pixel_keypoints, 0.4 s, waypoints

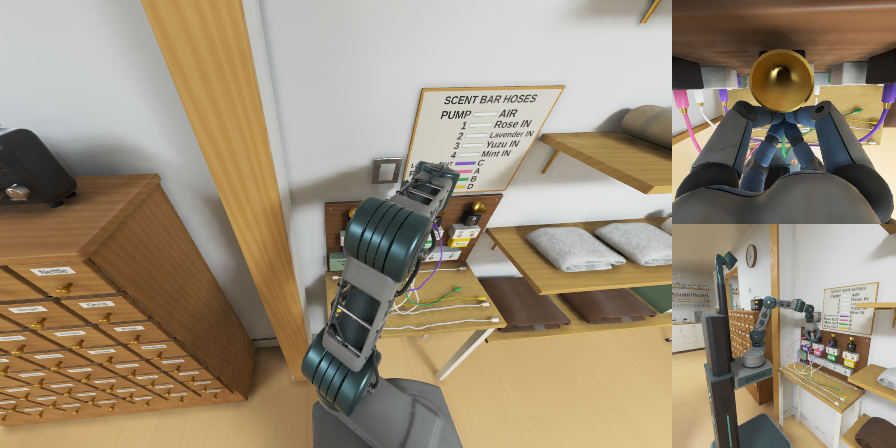R 209 35 749, -3 54 84, 74 57 -34, 4, tips 0 -14 157, 15 0 157, 0 9 157, -8 0 157. Base. Camera 810, 0 -75 -66

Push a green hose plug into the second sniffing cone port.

R571478512559508508562512513t500521487i468500478m500470477r532500476 B500500500
